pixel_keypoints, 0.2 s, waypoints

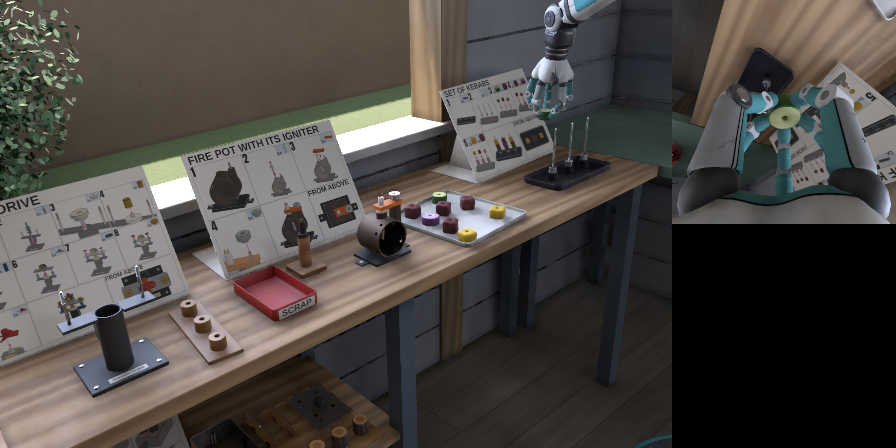R 581 -312 1724, 1 86 52, -34 -48 81, 35, tips 0 -25 146, 26 -9 146, 15 21 146, -15 21 146, -24 -8 145. Base. Camera 665, -7 -92 -40

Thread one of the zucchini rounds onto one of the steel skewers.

R727264522724329525716322518t500511495i487504493m493488494r508489494l513505493 B500500500
